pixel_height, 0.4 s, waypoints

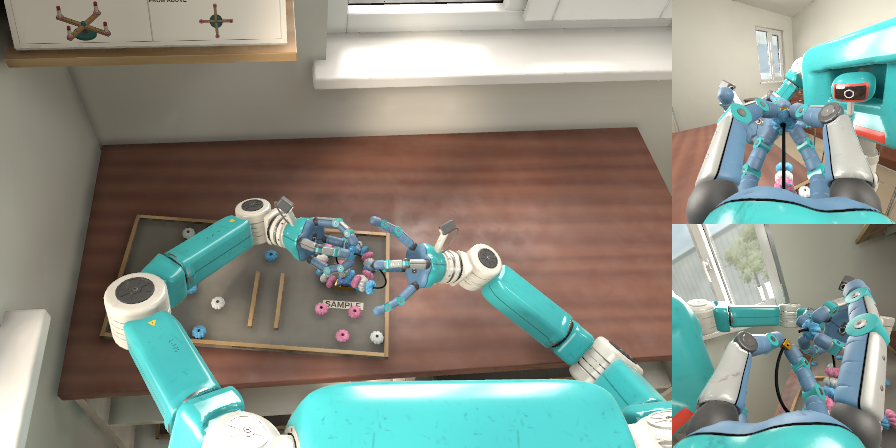R 105 880 530, -91 -35 -21, -41 83 38, 6, tips 0 -9 123, 75 0 122, 0 10 123, -75 0 122. L 59 878 555, 81 -31 -49, -57 -62 -54, 21, tips 0 17 123, 17 0 123, 0 -17 122, -17 0 122. Base. Camera 1080, 3 82 57, 100 -4 0

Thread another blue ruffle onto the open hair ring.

R376264199500500500494t500506497i499500500m500491495r500500500 L346250200500500500507t500504500i504500500m500496500r496500500 B500500500
